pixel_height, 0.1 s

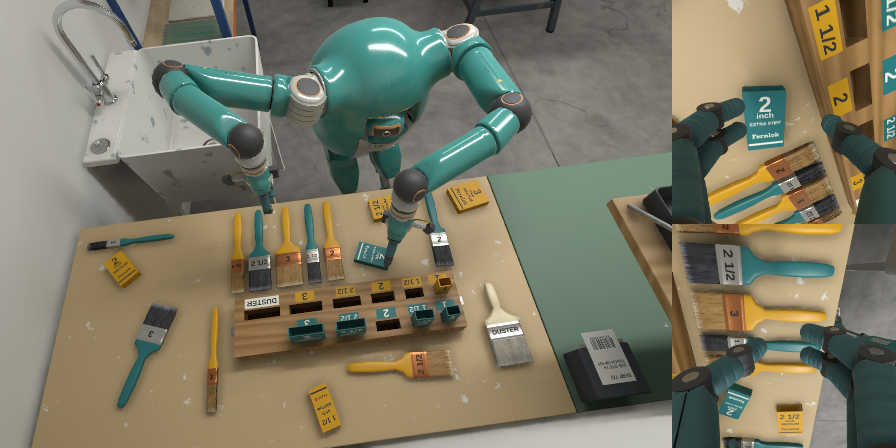R -216 830 518, -1 100 -1, -22 0 98, 28, tips 0 -24 145, 12 22 146, -12 22 147. L 101 907 409, -10 98 -19, -31 -21 -93, 66, tips 0 42 146, 12 -41 147, -12 -41 147. Base. Camera 1010, -4 88 47, 100 5 0

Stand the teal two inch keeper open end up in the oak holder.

R267201180500500500501t500500500i500501500m500500500 L385248089524497509500t500500500i500500500m500500500 B500500500
